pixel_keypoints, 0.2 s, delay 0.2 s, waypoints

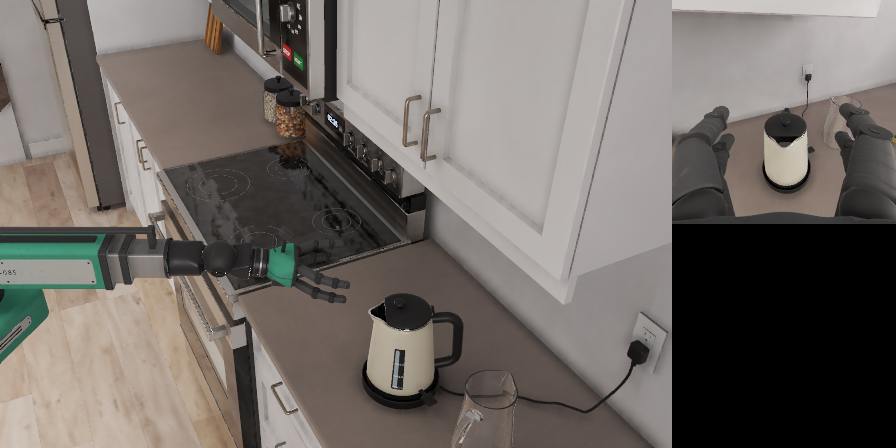R 6 96 1464, 98 11 16, 7 56 -83, 124, tips 19 -70 147, 18 70 147, -18 71 147, -18 -71 147. Camera 1230, 0 -83 -56

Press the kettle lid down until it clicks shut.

R442559500496535501502601498t500496499i500503499m500503499r500497499
